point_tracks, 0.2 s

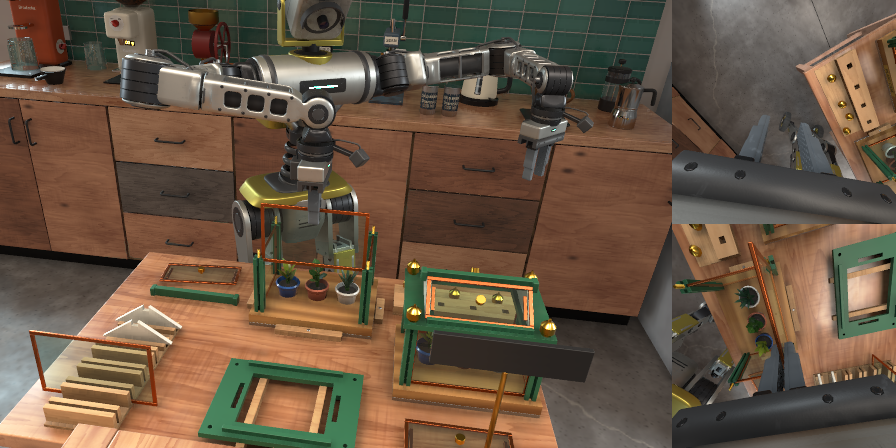R -41 -14 1059, -4 89 45, -13 44 -89, 4. L 453 -118 1270, -5 89 46, -78 26 -57, 36. Base. Camera 735, 5 -89 -46
0: (314.9, 156.0, 1.005)
1: (314.4, 212.8, 1.070)
2: (312.3, 218.1, 1.049)
10: (544.2, 120.3, 1.214)
11: (525.6, 173.8, 1.253)
12: (539.7, 168.8, 1.286)
base: (0.000, 0.000, 0.000)

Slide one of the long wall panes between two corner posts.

0: (314.7, 163.2, 1.012)
1: (314.0, 219.7, 1.075)
2: (312.3, 224.2, 1.057)
10: (544.2, 120.3, 1.215)
11: (525.6, 173.8, 1.253)
12: (539.7, 168.7, 1.286)
